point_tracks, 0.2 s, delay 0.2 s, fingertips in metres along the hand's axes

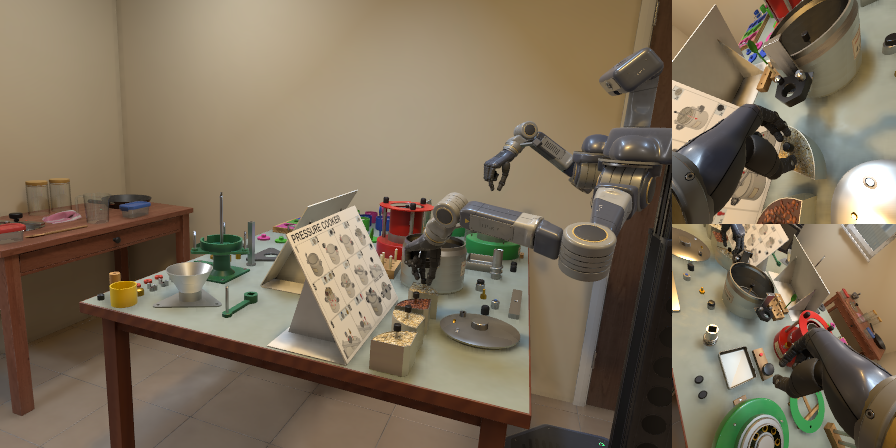R 591 -136 1702, -5 98 21, -95 2 -32, 6, tips 15 32 125, 16 61 125, 6 44 74, -10 40 66, -22 39 59. L 239 144 1242, -5 98 21, 34 21 -92, 30, tips 15 -24 124, 24 -69 125, 6 -69 125, -10 -40 66, -21 -39 60. Base. Camera 493, 4 -98 -21
0: (498.8, 153.5, 1.677)
1: (497.8, 186.2, 1.706)
2: (491.9, 186.2, 1.698)
3 thumb: (0.015, 0.032, 0.125)
4 index: (0.016, 0.061, 0.125)
5 middle: (0.006, 0.044, 0.074)
6 ring: (-0.010, 0.040, 0.066)
7 little: (-0.022, 0.039, 0.059)
10: (427.4, 233.2, 1.217)
11: (428.3, 279.5, 1.219)
12: (418.8, 273.6, 1.265)
13 thumb: (0.015, -0.024, 0.124)
14 index: (0.024, -0.069, 0.125)
15 middle: (0.006, -0.069, 0.125)
16 ring: (-0.010, -0.040, 0.066)
17 little: (-0.021, -0.039, 0.060)
base: (0.000, 0.000, 0.000)

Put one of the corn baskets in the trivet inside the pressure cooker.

0: (498.8, 153.5, 1.677)
1: (497.8, 186.2, 1.706)
2: (492.0, 186.2, 1.698)
4 index: (0.015, 0.062, 0.125)
5 middle: (0.006, 0.043, 0.074)
7 little: (-0.021, 0.039, 0.059)
10: (427.1, 235.3, 1.218)
11: (427.6, 281.2, 1.222)
12: (419.1, 275.8, 1.264)
13 thumb: (0.015, -0.029, 0.124)
14 index: (0.024, -0.066, 0.125)
15 middle: (0.006, -0.065, 0.125)
17 little: (-0.021, -0.039, 0.059)
